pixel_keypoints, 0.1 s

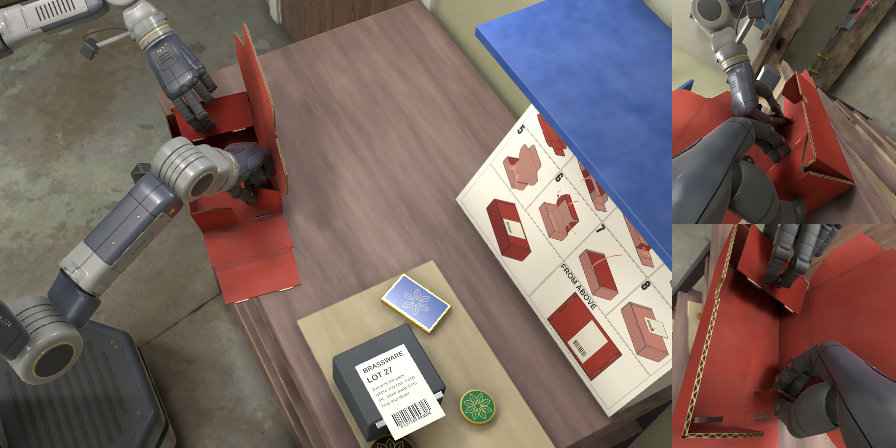R -133 -49 1308, 31 57 76, 19 -82 54, 0, tips 16 42 122, 24 54 124, 6 54 123, -10 43 56, -22 42 51. L -231 -186 1376, 43 58 70, -35 -60 72, 51, tips 15 -15 124, 24 -81 125, 6 -80 125, -9 -40 65, -21 -39 59. Base. Camera 1878, 0 -54 -84

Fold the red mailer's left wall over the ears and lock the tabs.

R389384500417465499420446501t501525487i496484492m499491496r500500500l500500500 L324259500359320500370351496t500501500i501500500m500499500r500500501l500500500 B500500500
